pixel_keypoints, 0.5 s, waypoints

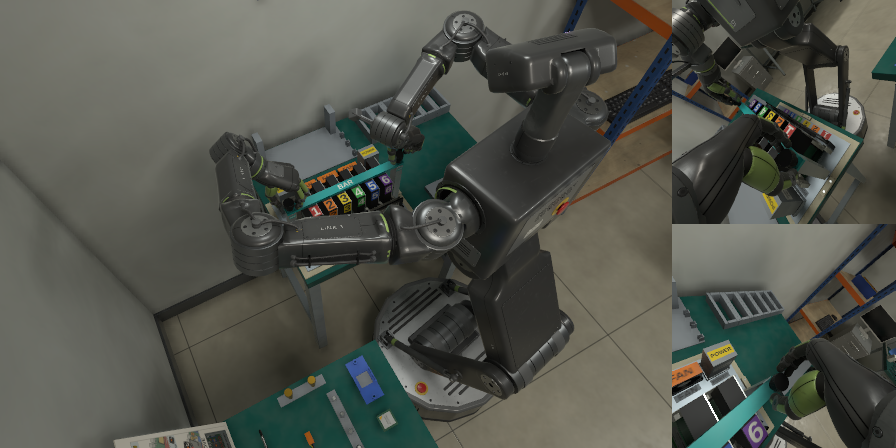R 167 -186 1249, 2 53 85, 58 -70 42, 32, tips 15 23 124, 24 70 126, 7 71 125, -10 40 66, -21 39 60. L -121 -53 1177, 4 52 85, -100 8 -1, 32, tips 15 -23 124, 24 -70 125, 7 -70 125, -10 -40 66, -21 -39 59. Base. Camera 1136, -2 -53 -85

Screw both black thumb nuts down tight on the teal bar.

R566347500562403501561387499t500508500i500493500m500494500r500500500l500500500 L446424499446474495459461504t500496500i500509500m499509500r500500500l500500500 B500500500
